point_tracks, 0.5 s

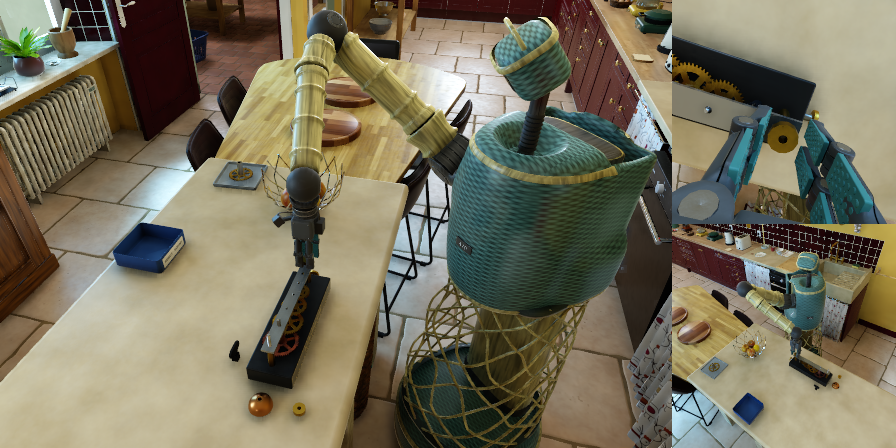R -78 88 1351, 0 80 60, 24 -59 78, 37. Base. Camera 1037, 0 -79 -61
0: (304.6, 220.0, 1.278)
1: (303.3, 262.1, 1.329)
2: (309.2, 248.7, 1.373)
base: (0.000, 0.000, 0.000)

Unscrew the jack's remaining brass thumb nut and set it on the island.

0: (304.5, 219.8, 1.278)
1: (297.4, 259.2, 1.337)
2: (314.9, 250.9, 1.364)
